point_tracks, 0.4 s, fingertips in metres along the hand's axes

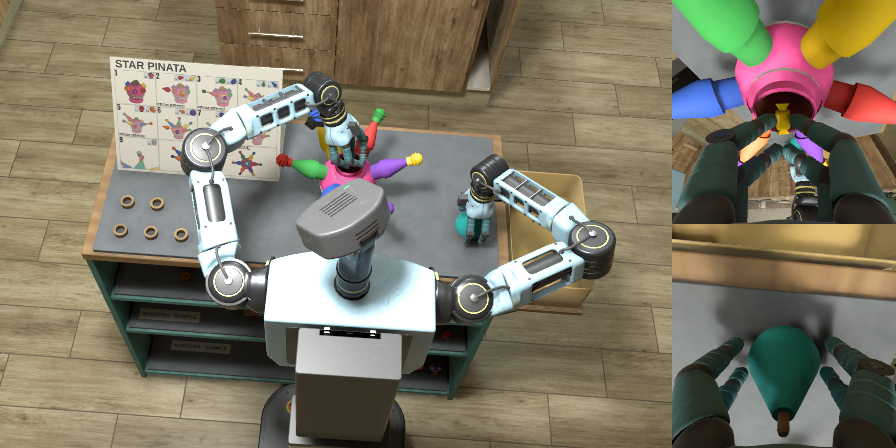R 341 -1 1980, -4 52 85, 3 85 -52, 84, tips 19 -50 131, 19 50 131, -19 49 131, -19 -50 131. L 45 -153 1876, 34 64 69, 44 -75 48, 12, tips 19 13 131, 19 -15 131, -19 -8 129, -19 6 129. Base. Camera 2566, 4 -52 -85
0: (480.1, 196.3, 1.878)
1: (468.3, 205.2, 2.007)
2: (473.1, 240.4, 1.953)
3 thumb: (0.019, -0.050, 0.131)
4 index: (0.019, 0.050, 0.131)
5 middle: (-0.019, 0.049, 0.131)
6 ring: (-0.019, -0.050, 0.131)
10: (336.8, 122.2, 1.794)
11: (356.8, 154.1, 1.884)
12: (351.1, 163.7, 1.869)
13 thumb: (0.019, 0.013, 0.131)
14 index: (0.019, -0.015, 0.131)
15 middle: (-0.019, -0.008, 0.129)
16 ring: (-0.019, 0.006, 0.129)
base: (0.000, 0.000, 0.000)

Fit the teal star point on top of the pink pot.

0: (479.8, 196.1, 1.877)
1: (468.1, 205.7, 2.005)
2: (472.8, 239.5, 1.953)
3 thumb: (0.019, -0.044, 0.131)
4 index: (0.019, 0.045, 0.131)
5 middle: (-0.019, 0.043, 0.131)
6 ring: (-0.019, -0.043, 0.131)
10: (336.8, 122.2, 1.794)
11: (355.8, 155.9, 1.881)
12: (352.1, 161.9, 1.872)
13 thumb: (0.019, 0.009, 0.130)
14 index: (0.019, -0.008, 0.129)
15 middle: (-0.019, -0.007, 0.128)
16 ring: (-0.019, 0.004, 0.128)
